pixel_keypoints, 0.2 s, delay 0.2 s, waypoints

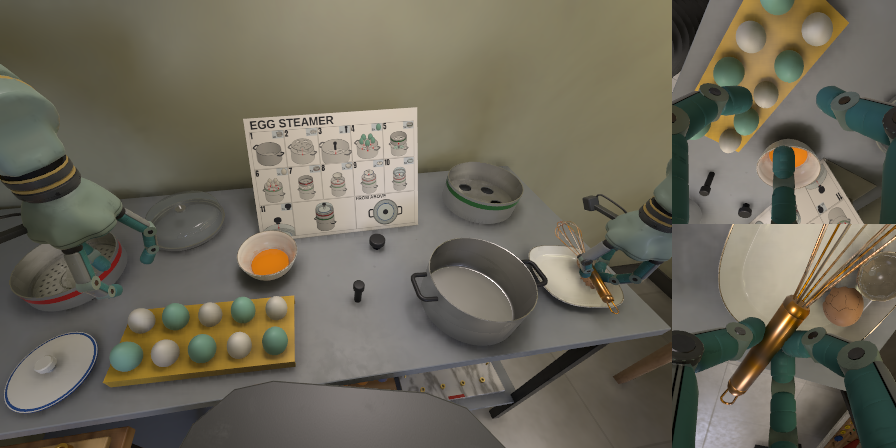R 522 95 586, 0 68 74, 100 1 -1, 9, tips 0 -23 147, 5 4 144, -8 4 144. L -318 66 435, 0 72 69, -96 -20 21, 51, tips 0 34 146, 29 -16 146, -29 -17 146. Base. Head 4 44. Camera 567, 0 -72 -70

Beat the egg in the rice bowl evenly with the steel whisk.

R794529544747583537756583537t500525487i495484493m505486493 L233473501266557501303574500t500500500i500500500m499499500 B500501500 E501500
